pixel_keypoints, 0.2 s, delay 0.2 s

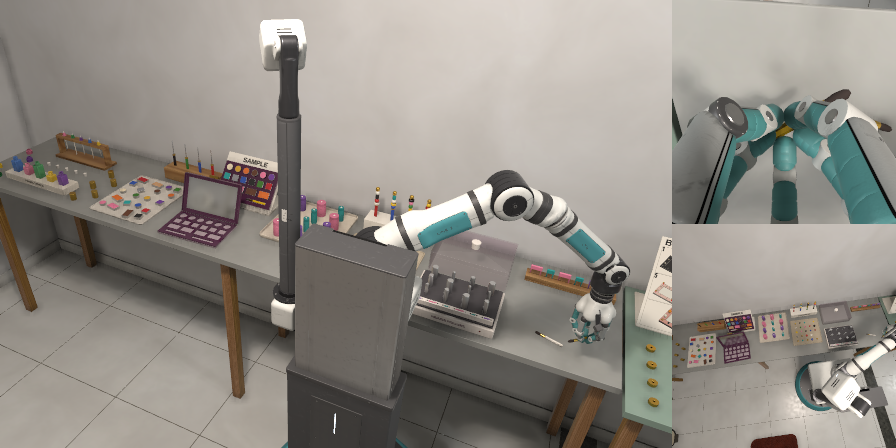R 736 330 1618, -3 84 55, -26 -54 80, 13, tips 0 -14 147, 13 -5 147, 9 12 147, -8 12 147, -13 -5 147. Base. Camera 1219, 4 -84 -55

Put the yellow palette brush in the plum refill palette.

R719583522710633524706626518t500500500i500503499m499496498r501495498l501503499 B500500500
